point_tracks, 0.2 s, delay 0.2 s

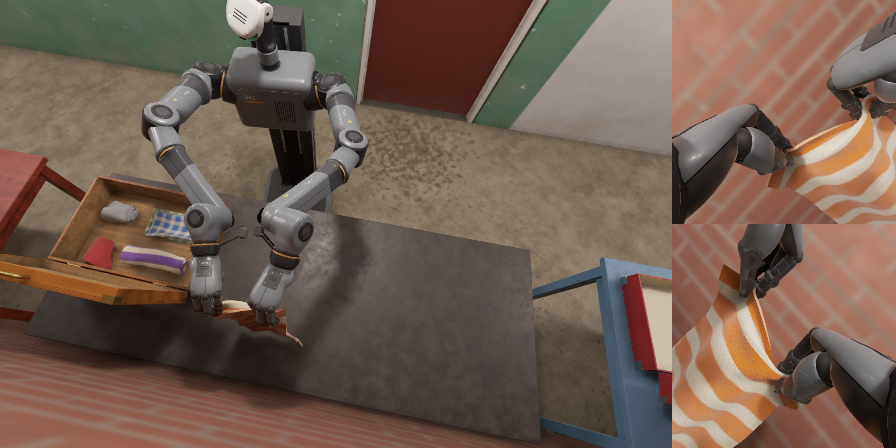R -296 207 779, -9 82 56, 18 57 -80, 1, tips 15 35 124, 24 52 125, 6 53 127, -13 48 121. L -162 209 727, -9 77 63, 37 -56 74, 0, tips 16 -40 124, 24 -51 125, 6 -51 126, -13 -48 121. Base. Camera 1999, 3 -39 -92
0: (209.2, 270.6, 0.712)
1: (216.1, 303.1, 0.788)
2: (215.1, 309.8, 0.771)
3: (0.015, 0.035, 0.124)
4: (0.024, 0.052, 0.125)
5: (0.006, 0.053, 0.127)
6: (-0.013, 0.048, 0.121)
10: (261.9, 279.6, 0.651)
11: (267.0, 310.5, 0.734)
12: (262.3, 317.2, 0.719)
13: (0.016, -0.040, 0.124)
14: (0.024, -0.051, 0.125)
15: (0.006, -0.051, 0.126)
16: (-0.013, -0.048, 0.121)
base: (0.000, 0.000, 0.000)

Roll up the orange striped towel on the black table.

0: (208.8, 270.7, 0.712)
1: (215.6, 303.5, 0.787)
2: (214.6, 309.8, 0.771)
3: (0.023, 0.079, 0.100)
4: (0.022, 0.025, 0.112)
5: (0.006, 0.036, 0.117)
10: (261.6, 279.6, 0.651)
11: (266.7, 310.4, 0.734)
12: (262.0, 317.1, 0.719)
13: (0.024, -0.082, 0.099)
14: (0.022, -0.024, 0.112)
15: (0.006, -0.036, 0.117)
base: (0.000, 0.000, 0.001)
